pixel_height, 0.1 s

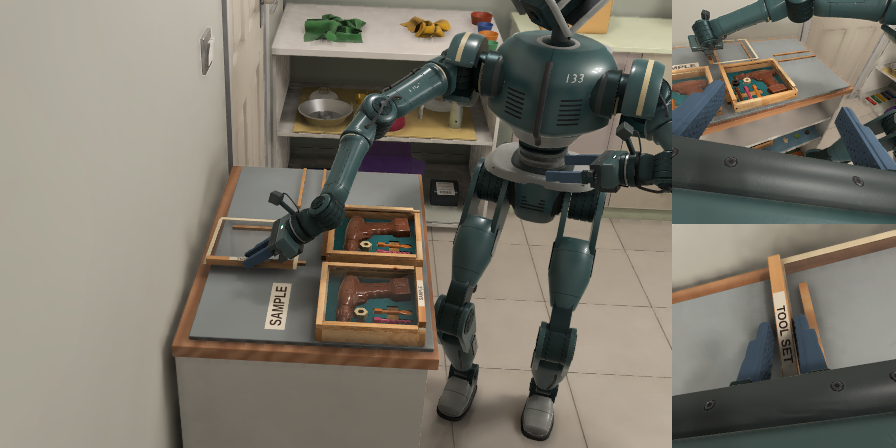R -158 995 1513, -79 61 4, 5 1 100, 22. L 482 749 1505, -83 25 50, 53 10 84, 110. Base. Camera 1032, 2 51 86, 100 -3 0

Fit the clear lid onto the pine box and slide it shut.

R250258038500500500484 L561167283 B500500500
